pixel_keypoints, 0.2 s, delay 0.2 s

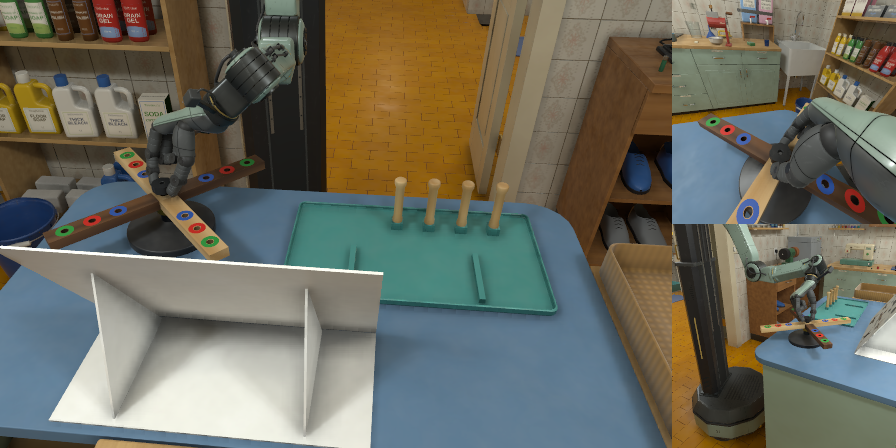R -310 -77 954, -32 92 25, -76 -40 51, 18, tips 18 30 149, 21 80 150, 8 54 75, -13 52 67. Camera 1480, 0 -79 -61

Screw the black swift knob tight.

R343339497331438503324431495t505519496i502484496m500500500r500500500
